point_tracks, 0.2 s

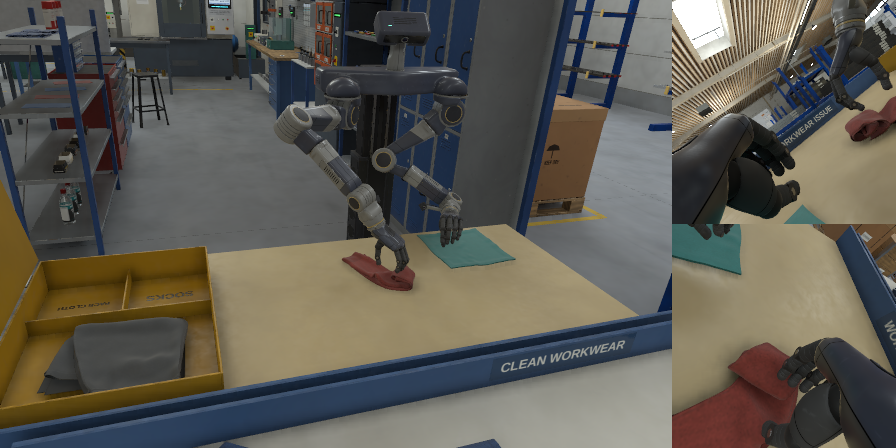R 167 125 1555, -10 89 43, 95 21 -21, 47, tips 15 16 124, 21 78 126, 4 78 126, -13 79 122, -28 81 109. L 370 60 1690, -18 90 -39, 11 41 90, 12, tips 15 -33 124, 21 -60 125, 4 -60 125, -13 -61 122, -28 -63 109. Base. Camera 809, 4 -91 -41
0: (393.8, 228.8, 1.503)
1: (377.5, 260.2, 1.562)
2: (398.4, 265.1, 1.548)
3: (0.015, 0.016, 0.124)
4: (0.021, 0.078, 0.126)
5: (0.004, 0.078, 0.126)
6: (-0.013, 0.079, 0.122)
7: (-0.028, 0.081, 0.109)
10: (446.1, 209.3, 1.737)
11: (442.5, 242.3, 1.705)
12: (443.2, 238.8, 1.676)
13: (0.015, -0.033, 0.124)
14: (0.021, -0.060, 0.125)
15: (0.004, -0.060, 0.125)
16: (-0.013, -0.061, 0.122)
17: (-0.028, -0.063, 0.109)
base: (0.000, 0.000, 0.000)

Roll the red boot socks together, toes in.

0: (399.2, 229.1, 1.499)
1: (382.5, 260.4, 1.559)
2: (403.8, 265.5, 1.544)
3: (0.015, 0.015, 0.124)
4: (0.021, 0.079, 0.126)
5: (0.004, 0.079, 0.125)
10: (446.3, 209.4, 1.737)
11: (442.7, 242.4, 1.705)
12: (443.4, 238.9, 1.676)
16: (-0.013, -0.060, 0.122)
17: (-0.027, -0.063, 0.109)
